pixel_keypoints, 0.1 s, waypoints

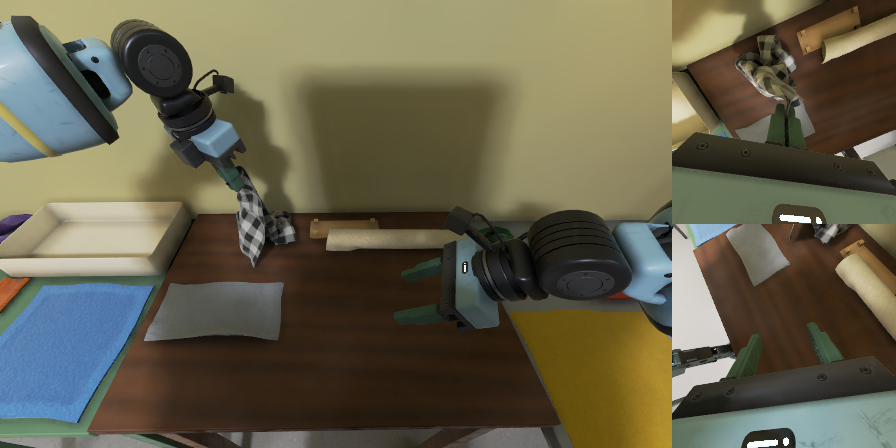R 110 110 420, -64 37 67, 31 -67 67, 64. L -180 -74 487, 17 57 80, 82 37 -44, 2. Base. Head 0 45. Camera 1336, 0 -71 -70

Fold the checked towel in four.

R653577505568638501575569500 L343295392398403410390394422 B500500499 E501498
